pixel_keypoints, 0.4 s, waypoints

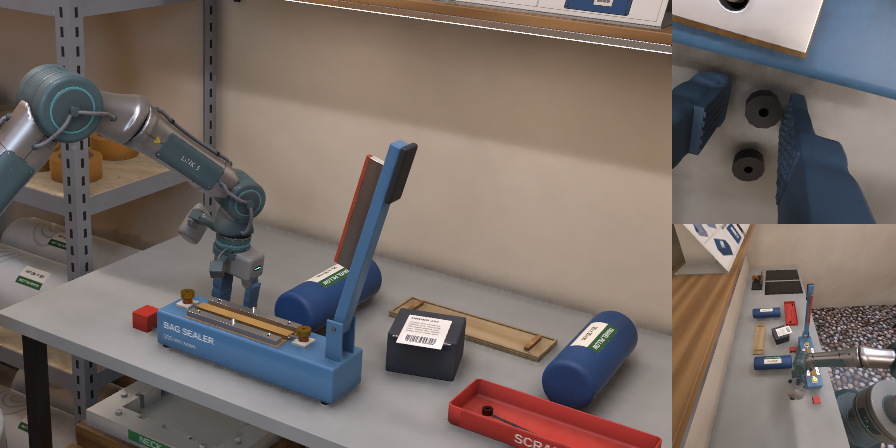R -208 172 1942, -15 90 40, -83 -34 44, 38. Base. Camera 854, 4 -94 -34

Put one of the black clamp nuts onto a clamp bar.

R396555500393643504385637496 B500500500
